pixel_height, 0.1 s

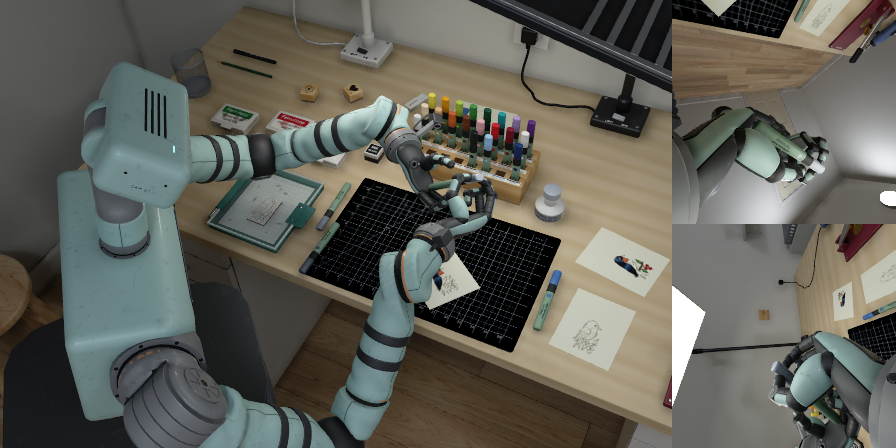R 132 845 815, 17 -49 85, 81 57 16, 4, tips 14 27 90, 15 49 91, 6 38 53. L 96 893 847, 51 -55 -66, 5 -75 66, 40, tips 13 -13 105, 18 -66 105, 4 -65 105. Camera 1195, -7 75 65, 100 10 0

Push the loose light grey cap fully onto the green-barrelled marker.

R477172355500500500496t501513493i503487493m500500500 L443181295500500500501t500500500i500500500m500500500
